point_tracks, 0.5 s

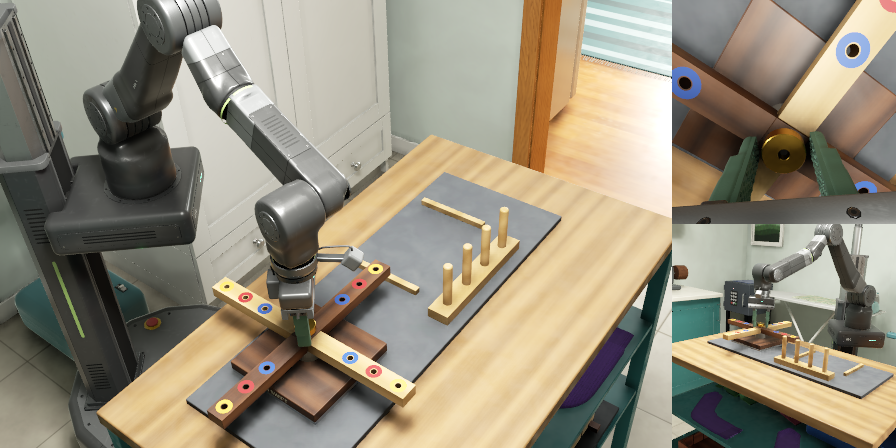R -49 160 1264, 8 77 63, -1 63 -78, 42. Camera 1013, -8 -77 -63
0: (295.2, 269.1, 1.189)
1: (304.5, 311.4, 1.288)
2: (303.0, 340.4, 1.240)

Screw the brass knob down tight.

0: (295.6, 269.0, 1.189)
1: (286.8, 320.1, 1.277)
2: (321.1, 331.8, 1.251)
